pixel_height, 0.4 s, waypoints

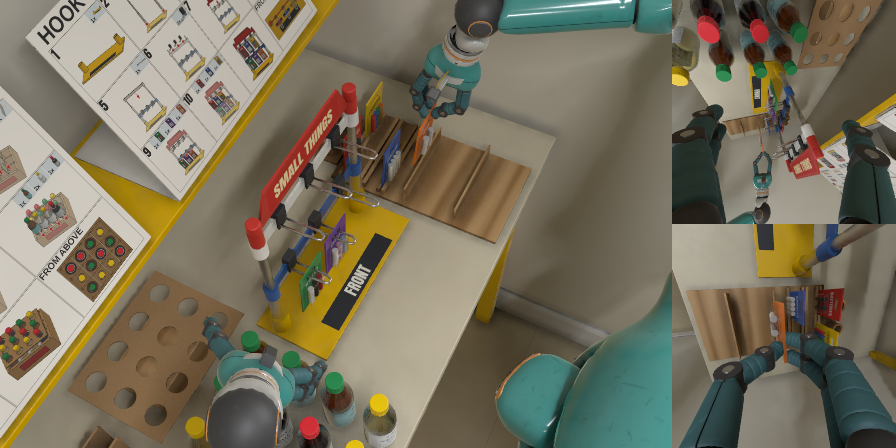R 101 999 839, -23 97 8, -85 -24 46, 0, tips 0 -7 145, 12 7 147, -12 7 147. L -147 905 376, -6 76 64, -87 -35 34, 126, tips 0 75 145, 12 -74 147, -12 -74 147. Base. Camera 1208, -5 85 53, 100 6 0

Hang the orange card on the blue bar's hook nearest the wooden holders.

R395193162501501508500t500515493i500488494m500488494 L263350303 B500500500
